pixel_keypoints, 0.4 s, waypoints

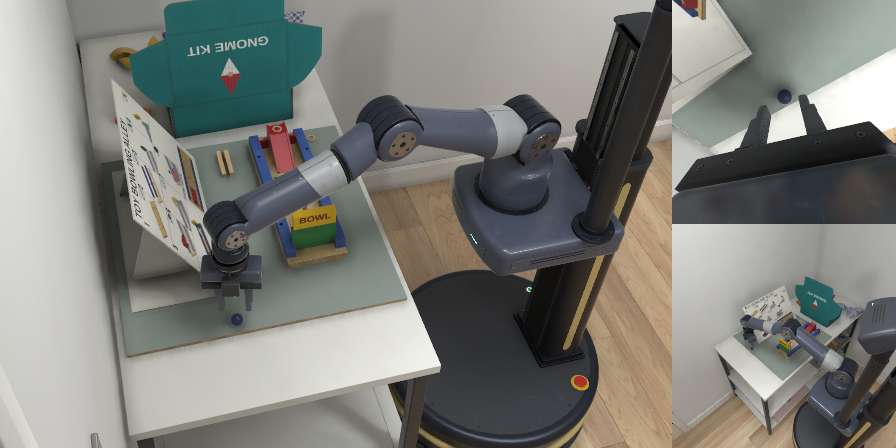R -196 155 1683, -2 68 73, 100 1 2, 41. Base. Camera 1409, 2 -68 -73

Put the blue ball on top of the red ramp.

R396582519384639518416639518 B500500500
